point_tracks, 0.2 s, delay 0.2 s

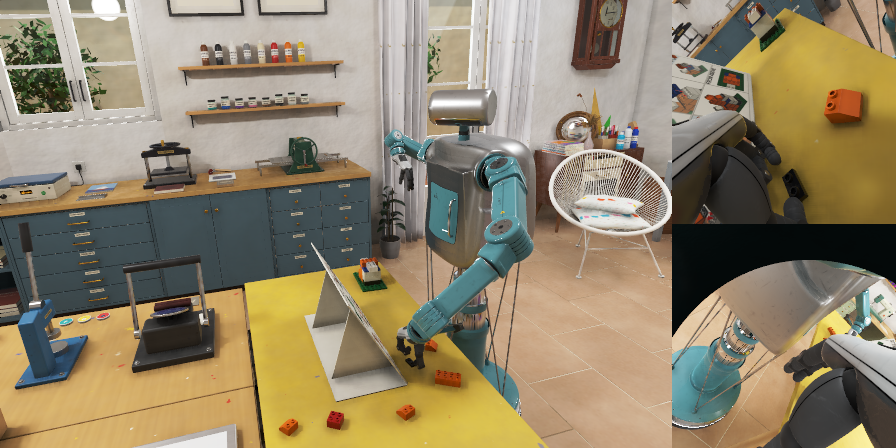R 316 -178 1896, 4 94 32, 25 30 -92, 96, tips 15 -12 123, 21 106 124, 4 106 125. L 206 379 1159, 5 94 33, 42 28 -86, 25, tips 16 -19 106, 16 -75 107, 6 -44 74. Base. Camera 756, -5 -94 -33
0: (404.9, 157.5, 1.857)
1: (399.6, 181.1, 1.950)
2: (409.9, 186.7, 1.843)
3: (0.015, -0.012, 0.123)
4: (0.021, 0.106, 0.124)
5: (0.004, 0.106, 0.125)
10: (409.9, 322.1, 1.119)
11: (414.1, 364.1, 1.139)
12: (404.8, 355.0, 1.178)
13: (0.016, -0.019, 0.106)
14: (0.016, -0.075, 0.107)
15: (0.006, -0.044, 0.074)
base: (0.000, 0.000, 0.000)

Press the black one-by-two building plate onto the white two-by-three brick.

0: (404.9, 157.5, 1.857)
1: (399.6, 181.1, 1.950)
2: (409.9, 186.6, 1.843)
10: (409.6, 327.2, 1.124)
11: (413.8, 369.0, 1.144)
12: (404.5, 359.8, 1.183)
15: (0.006, -0.044, 0.075)
